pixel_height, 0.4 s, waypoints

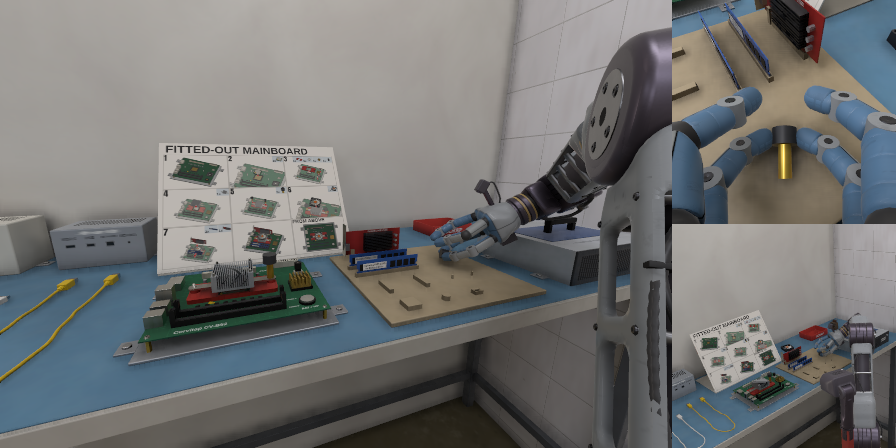R 232 169 547, -85 51 15, 17 0 98, 31, tips 19 -24 147, 18 23 146, -18 16 146, -18 -16 146. Base. Head -19 12. Camera 214, 0 22 98, 100 0 0

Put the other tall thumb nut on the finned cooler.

R442250034500500500501t500500500i500500500m500481492r500519492 B500500500 E500500
